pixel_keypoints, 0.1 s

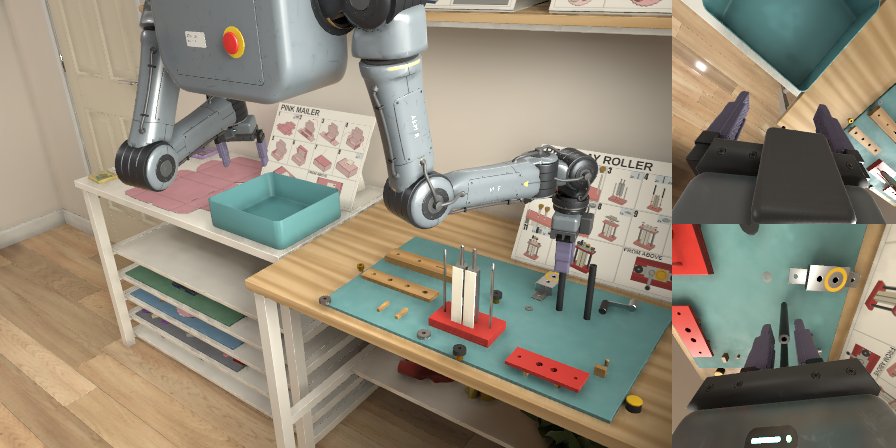R 478 80 1284, 7 90 43, 50 -40 77, 30. L -236 -166 1595, 13 76 64, 98 1 -21, 94. Base. Camera 783, -7 -90 -43

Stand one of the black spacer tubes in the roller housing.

R730489506722574506727557506 B500500500
